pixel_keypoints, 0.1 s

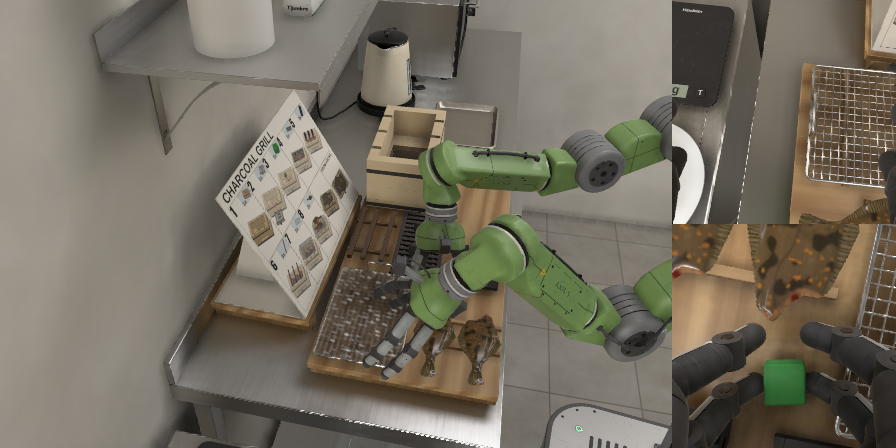R 200 132 1263, 1 95 31, -100 0 3, 20, tips 18 -18 147, 18 18 147, -18 21 147, -18 -21 147. L 77 169 1032, -62 54 57, 16 -62 76, 126, tips 18 74 147, 18 -74 147, -18 -74 147, -18 74 147. Base. Camera 1866, -2 -78 -62

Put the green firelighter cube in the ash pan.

R603511498612597498589597498t500500500i500500500m500495499r500504499 L599602500r500500500
